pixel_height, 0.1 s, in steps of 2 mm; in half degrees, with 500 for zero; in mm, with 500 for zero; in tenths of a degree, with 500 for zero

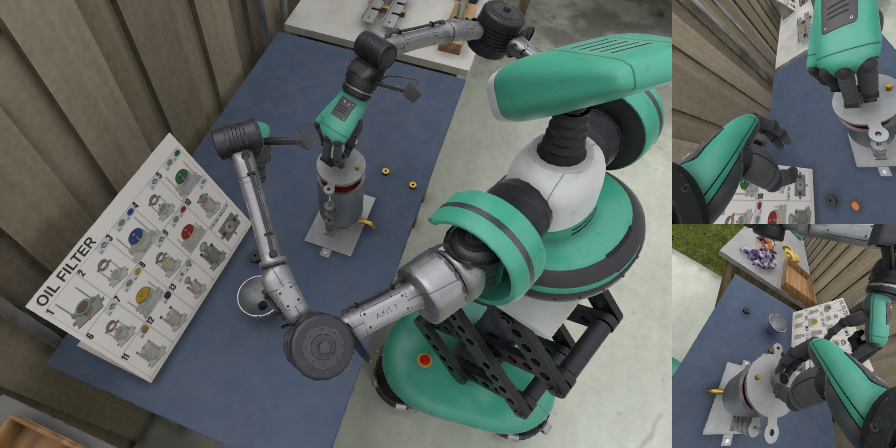R 9 788 643, -2 100 1, -64 -1 -77, 13, tips 15 33 123, 24 60 125, 6 62 125, -10 43 56, -22 42 51. L -148 761 600, -4 100 -1, 5 -1 -100, 35, tips 15 -22 125, 24 -71 125, 7 -72 125, -10 -40 66, -22 -39 60. Base. Camera 1810, 0 85 52, 100 1 0

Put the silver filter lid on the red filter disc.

R342158508500500500487t501523490i498488495m499486493r500500500l500500500 L262165525500500500499t500500500i500501500r500501500l500500500 B500500500
